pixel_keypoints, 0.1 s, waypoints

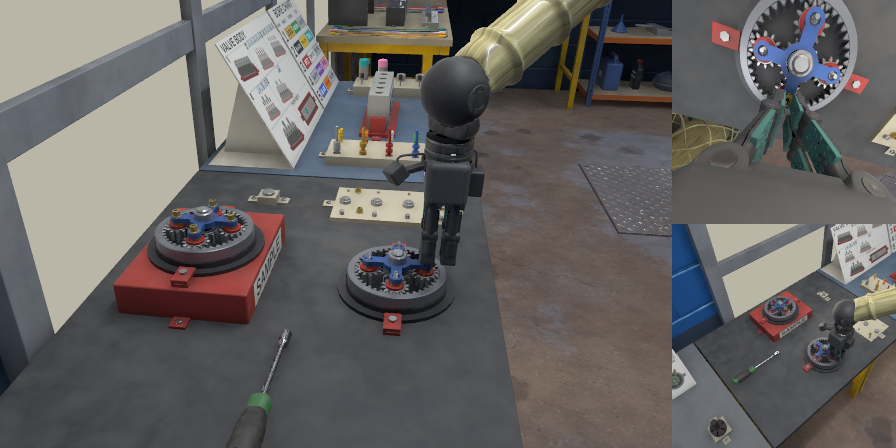R 147 37 857, -1 88 48, 11 -47 87, 9. Base. Camera 509, 0 -88 -47

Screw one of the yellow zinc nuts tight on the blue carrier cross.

R605428487592546497603540479 B500500500
